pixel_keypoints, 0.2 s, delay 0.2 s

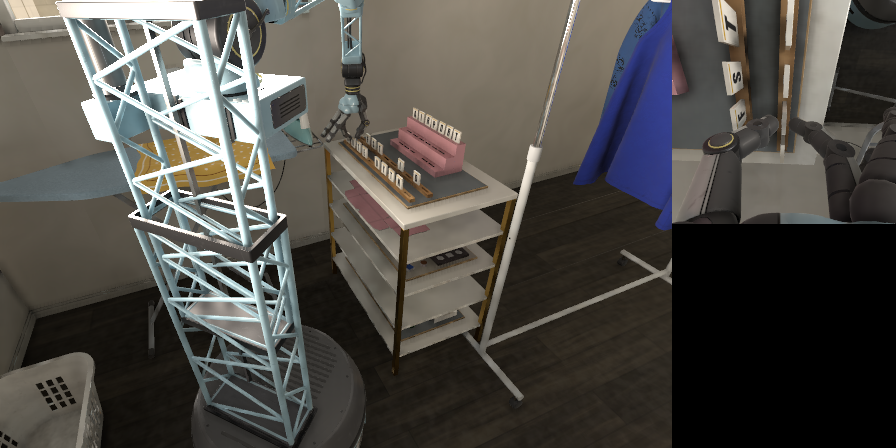R 75 -381 1655, 4 82 57, -93 24 -28, 13, tips 0 -20 176, 30 125 157, 0 17 179, -30 125 157. Base. Camera 709, -4 -82 -57

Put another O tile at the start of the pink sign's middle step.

R516327503519368502514370505t500505499i500499500m500494499r500500501 B500500500
